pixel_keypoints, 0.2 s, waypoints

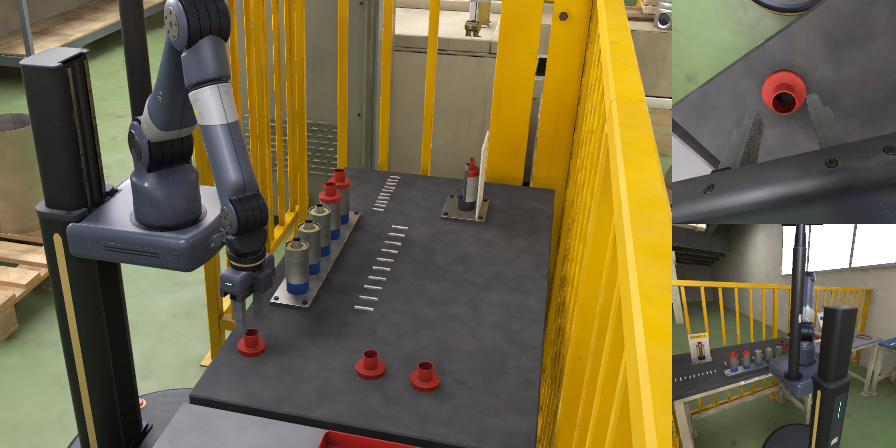R -161 179 1504, 0 89 45, 50 -39 77, 46. Base. Camera 908, 0 -89 -45

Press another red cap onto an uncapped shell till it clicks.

R411558500403653500424628500 B500500500
